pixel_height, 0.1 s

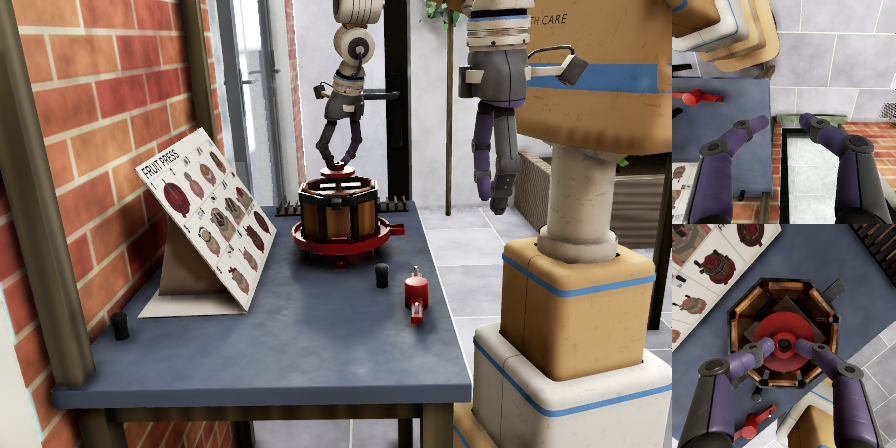R -9 238 1098, -18 96 19, 74 0 67, 19, tips 0 -18 145, 0 18 145. L 159 165 564, 0 100 0, 1 0 -100, 31, tips 0 24 146, 0 -24 146. Base. Camera 441, -2 32 95, 100 5 0

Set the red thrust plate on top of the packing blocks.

R337169185500500500485t500523489i500466482 L491192275500500500501t500500500i500500500 B500500500
